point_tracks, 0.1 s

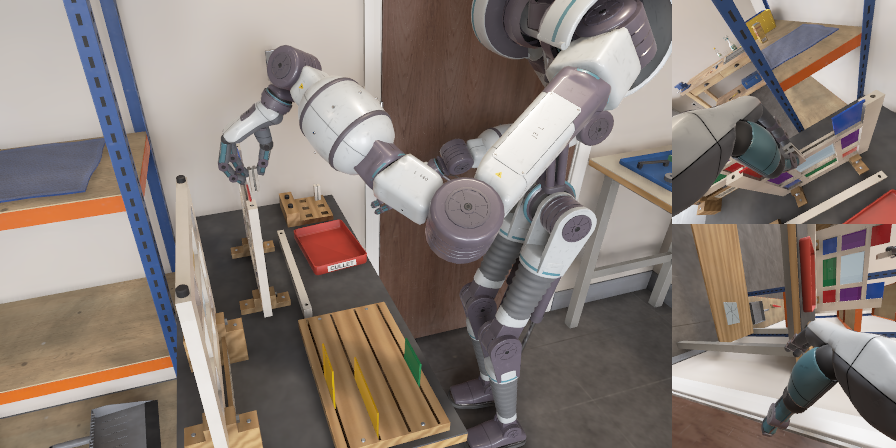R 189 -75 1615, -42 29 86, -78 37 -51, 119, tips 21 -14 152, 30 130 154, 6 130 154. L -188 -118 1104, 5 79 61, 97 -17 14, 18, tips 32 -40 154, 31 -74 155, 6 -84 155. Base. Camera 774, -4 -85 -53
0: (413.4, 186.8, 1.512)
1: (407.9, 192.8, 1.650)
2: (377.3, 207.4, 1.579)
3: (0.021, -0.014, 0.152)
4: (0.030, 0.130, 0.154)
5: (0.006, 0.130, 0.154)
10: (242.2, 120.7, 1.031)
11: (259.5, 168.6, 1.107)
12: (242.4, 171.3, 1.101)
13: (0.032, -0.040, 0.154)
14: (0.031, -0.074, 0.155)
15: (0.006, -0.084, 0.155)
base: (0.000, 0.000, 0.000)

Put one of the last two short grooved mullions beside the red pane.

0: (413.4, 186.8, 1.512)
1: (407.9, 192.8, 1.650)
2: (377.2, 207.4, 1.579)
5: (0.006, 0.130, 0.155)
10: (235.2, 127.1, 1.012)
11: (249.8, 176.0, 1.087)
12: (238.9, 177.7, 1.083)
13: (0.034, -0.058, 0.148)
14: (0.030, -0.059, 0.150)
15: (0.006, -0.085, 0.154)
